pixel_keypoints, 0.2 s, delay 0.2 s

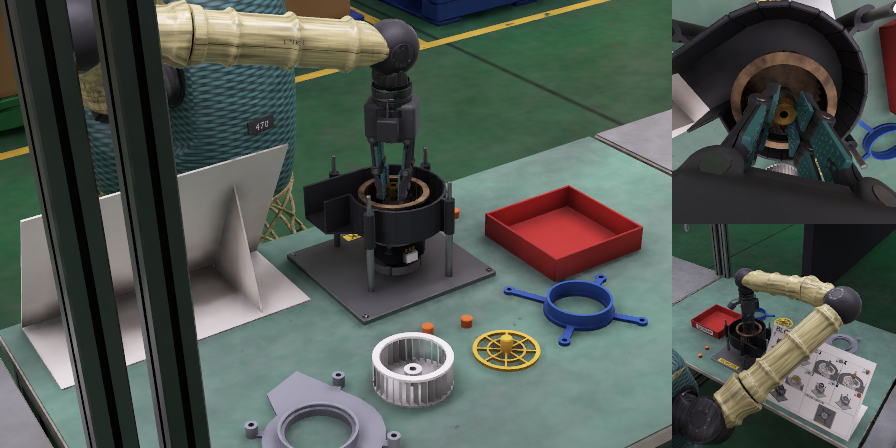R 93 -66 1807, 4 88 48, 97 7 -22, 21. Base. Camera 987, -4 -87 -49

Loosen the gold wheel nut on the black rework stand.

R556335501550441495565432508 B500500500
